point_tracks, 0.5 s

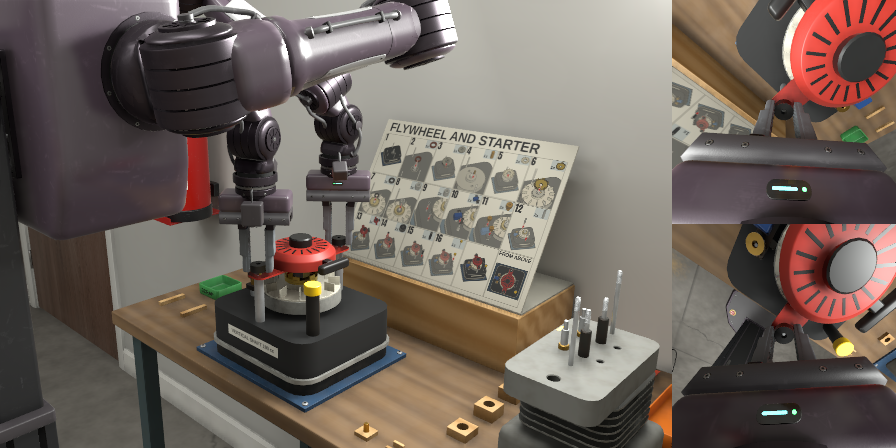R -126 65 1110, 0 95 30, 100 2 -6, 26. L 5 24 1237, 0 95 30, -100 -2 7, 25. Base. Camera 598, 0 -95 -30
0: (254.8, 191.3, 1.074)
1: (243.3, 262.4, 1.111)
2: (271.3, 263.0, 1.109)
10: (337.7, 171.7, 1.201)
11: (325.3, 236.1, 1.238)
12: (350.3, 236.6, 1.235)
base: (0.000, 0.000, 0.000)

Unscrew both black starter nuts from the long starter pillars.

0: (254.6, 191.6, 1.074)
1: (246.9, 264.3, 1.105)
2: (266.9, 261.7, 1.116)
10: (336.9, 172.1, 1.201)
11: (328.3, 237.8, 1.232)
12: (345.6, 235.6, 1.243)
base: (0.000, 0.000, 0.001)
